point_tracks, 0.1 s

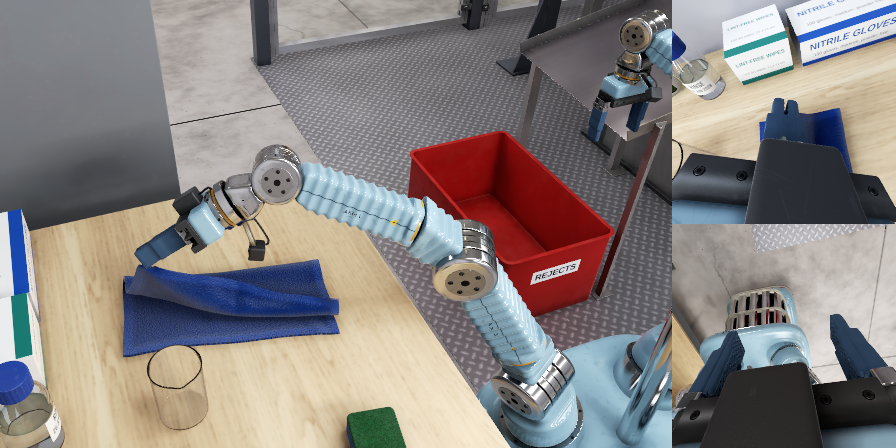R 600 -205 1511, -1 77 64, 93 -23 30, 94. L -272 44 1012, -85 51 14, -5 -34 94, 2. Camera 1719, 1 -77 -64
0: (628.3, 77.8, 1.435)
1: (591.2, 133.1, 1.494)
2: (633.8, 123.0, 1.528)
10: (215.4, 211.1, 0.995)
11: (148.4, 250.7, 1.022)
12: (145.3, 256.5, 1.001)

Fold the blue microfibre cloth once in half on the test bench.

0: (628.4, 77.8, 1.435)
1: (591.2, 133.0, 1.494)
2: (633.8, 123.0, 1.529)
10: (206.4, 245.6, 0.991)
11: (140.6, 287.4, 1.017)
12: (137.2, 292.5, 0.997)
